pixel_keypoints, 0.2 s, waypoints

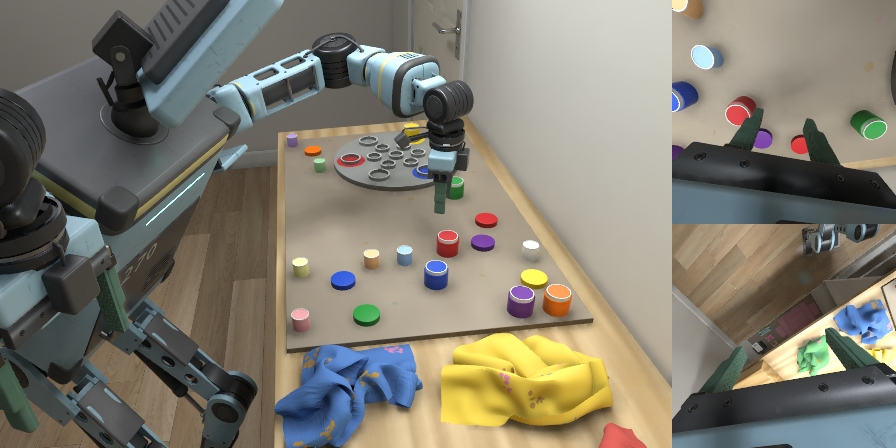R -232 123 508, 6 85 53, 32 -52 79, 110. L 219 -50 1177, 5 84 53, 33 -52 79, 57. Base. Camera 1484, -6 -85 -53

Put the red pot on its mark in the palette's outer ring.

R192540500183792500284635500 L613403463613471466607500464 B500500500
